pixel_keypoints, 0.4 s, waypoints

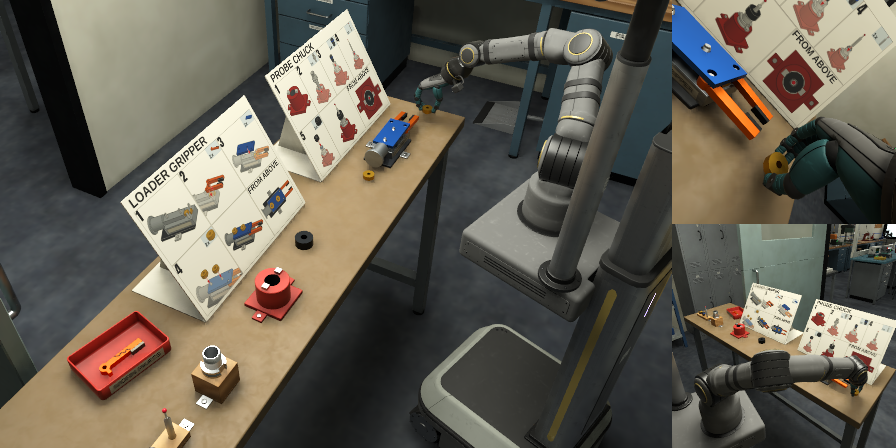R 261 -330 1866, -1 74 67, -88 -32 34, 23, tips 13 21 104, 18 58 105, 3 56 105. Base. Camera 1048, 1 -74 -67

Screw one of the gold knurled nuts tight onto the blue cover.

R595255489595314490586311488t501510497i500494498m500497499
